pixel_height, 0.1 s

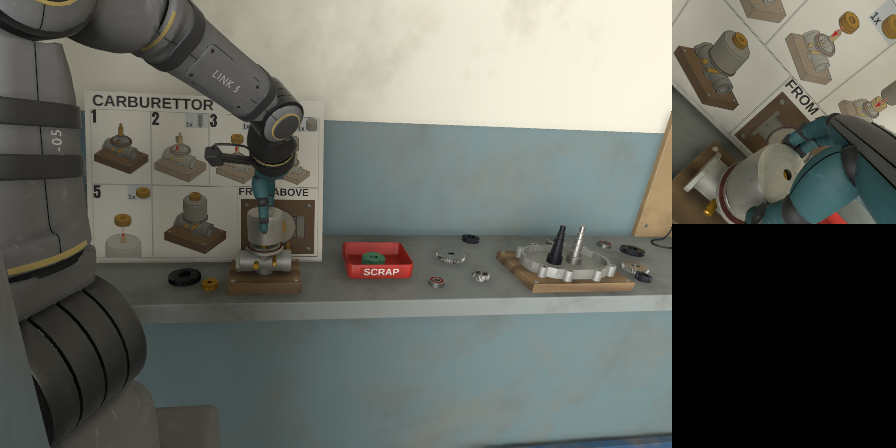R -102 259 667, 0 100 0, -11 0 99, 52, tips 13 7 105, 20 71 105, 5 71 105. Base. Camera 376, 2 36 93, 100 -6 0

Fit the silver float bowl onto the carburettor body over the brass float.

R264224107500500500486t501520498i499489499m500491498 B500500500
